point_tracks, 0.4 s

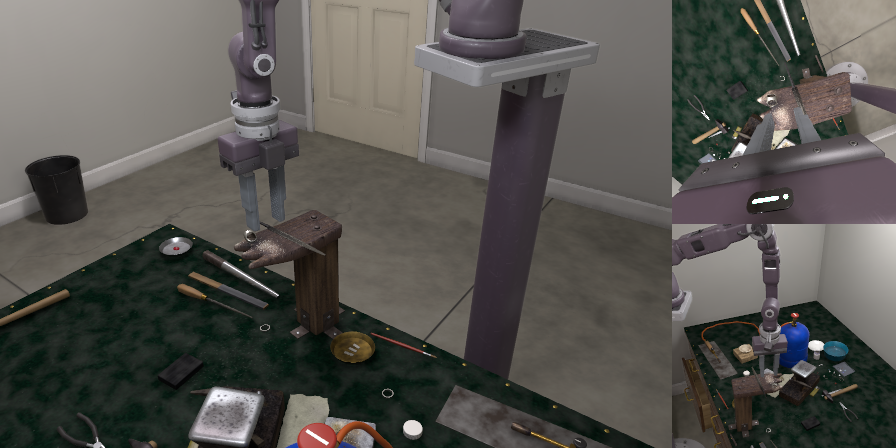R -112 -11 896, 2 87 50, 78 -33 54, 36. Camera 708, -1 -86 -50
0: (258.3, 145.5, 0.836)
1: (249.6, 221.6, 0.881)
2: (279.2, 210.3, 0.911)

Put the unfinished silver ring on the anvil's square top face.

0: (241.5, 144.2, 0.843)
1: (233.1, 219.3, 0.889)
2: (263.3, 208.5, 0.919)
